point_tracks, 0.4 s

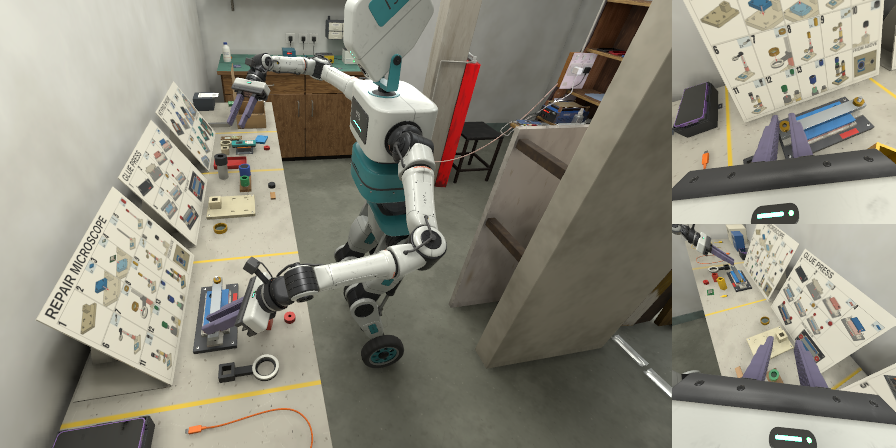R -360 -367 1251, -33 92 -19, -92 -27 28, 39. L -285 228 793, -83 42 36, 5 -60 80, 18. Base. Camera 1596, 5 -79 -60
0: (247.9, 93.2, 1.273)
1: (242.2, 123.1, 1.243)
2: (228.5, 120.0, 1.259)
10: (249.4, 305.0, 0.750)
11: (213.2, 315.7, 0.809)
12: (207.6, 329.6, 0.778)
base: (0.000, 0.000, 0.000)

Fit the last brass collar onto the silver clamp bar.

0: (248.0, 93.2, 1.273)
1: (242.2, 123.1, 1.243)
2: (228.5, 119.9, 1.259)
10: (250.3, 308.8, 0.757)
11: (213.2, 322.3, 0.808)
12: (210.2, 329.7, 0.792)
